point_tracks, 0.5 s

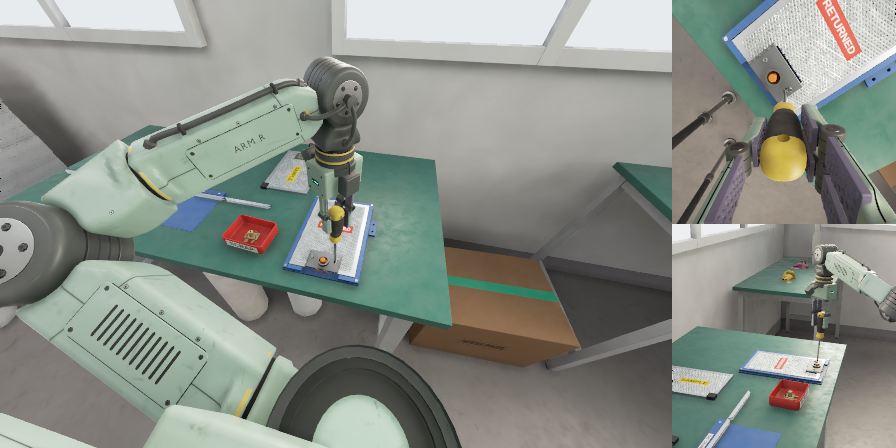R -2 -7 475, 0 69 73, 76 -48 45, 31. Base. Head 13 47. Camera 530, 0 -68 -73
0: (333.8, 171.6, 0.388)
1: (324.6, 225.6, 0.464)
2: (342.8, 214.3, 0.487)
base: (0.000, 0.000, 0.000)
head: (0.231, 0.818)

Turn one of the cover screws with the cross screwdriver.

0: (331.3, 171.2, 0.388)
1: (322.5, 218.0, 0.479)
2: (341.7, 220.9, 0.473)
